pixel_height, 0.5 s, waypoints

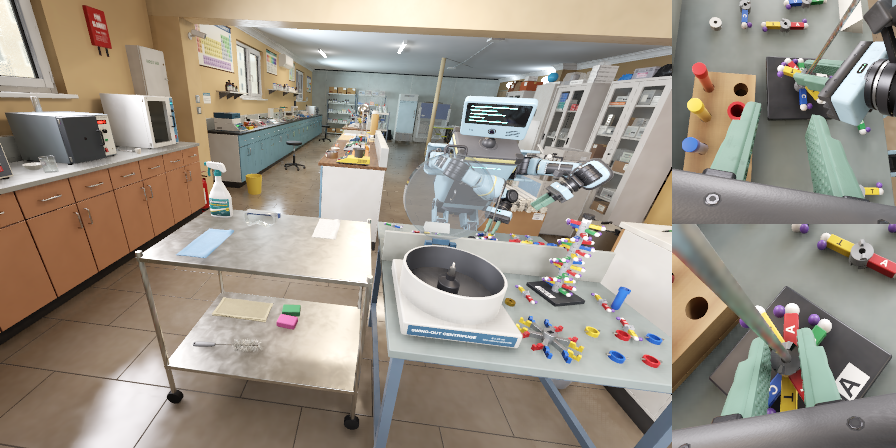R 791 538 1251, -48 73 -49, -71 0 71, 21. L 908 367 1169, -64 74 20, 28 -1 96, 36. Base. Camera 618, 2 40 92, 100 -6 0

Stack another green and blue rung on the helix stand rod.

R489230082500500500515 L535205251 B500500500
